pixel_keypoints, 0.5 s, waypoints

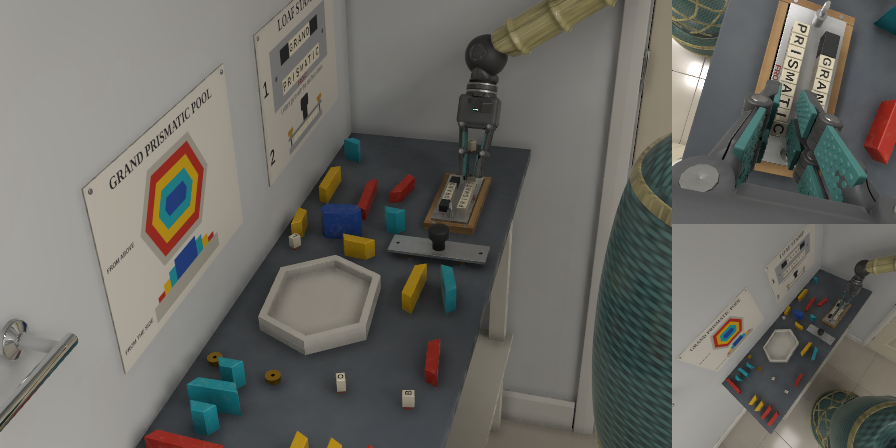R 279 -114 1826, -12 99 6, -95 -13 30, 17. Base. Camera 1791, -5 -85 -52

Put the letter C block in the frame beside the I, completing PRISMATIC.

R641336503642424504627421503 B500500500
